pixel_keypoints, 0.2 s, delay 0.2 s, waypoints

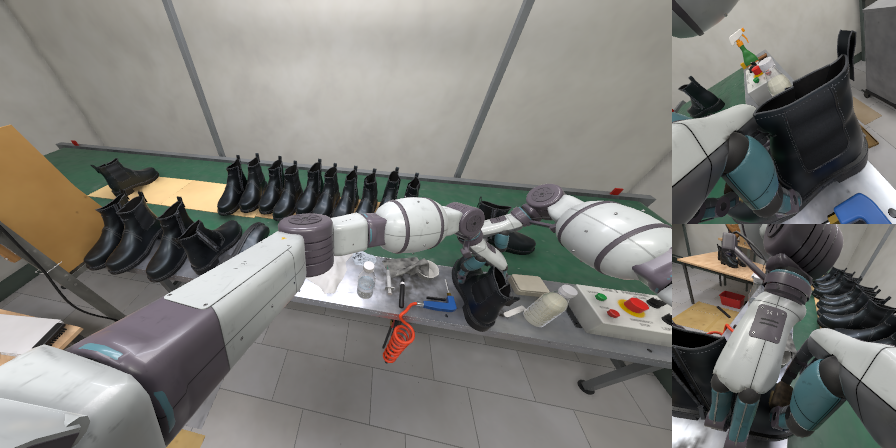R 476 115 759, -9 89 45, -93 -24 28, 23, tips 22 27 153, 23 83 154, 9 56 79. L 458 187 733, -2 79 62, -98 -13 14, 64, tips 21 -17 153, 30 -99 154, 6 -103 155. Base. Head 8 42. Camera 694, 0 -74 -67

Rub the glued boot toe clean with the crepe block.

R651508509641555511633552506t502521496i503481495 L654546500626581499650587501t502465493i499523497m500513498 B500500500 E500500
